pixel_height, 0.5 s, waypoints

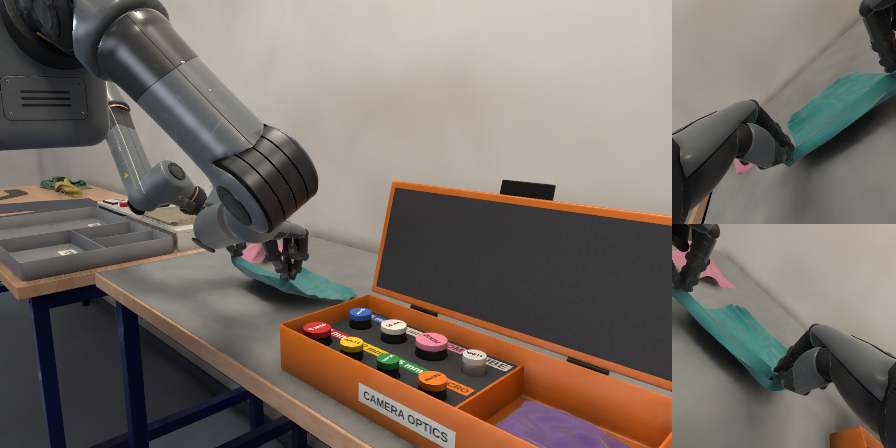R -96 316 1017, 13 98 16, 63 -21 75, 0, tips 16 39 124, 24 50 125, 6 46 124, -14 42 56. L -225 313 1171, 18 98 12, -80 21 -56, 0, tips 16 -40 124, 24 -48 124, 6 -52 126, -14 -43 56. Camera 397, 0 21 98, 100 0 0

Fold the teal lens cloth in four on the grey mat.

R257285067500500500500t502519492i499490496m500494496r500500500 L208261070500500500500t503479492i499507497m500513493r500501500
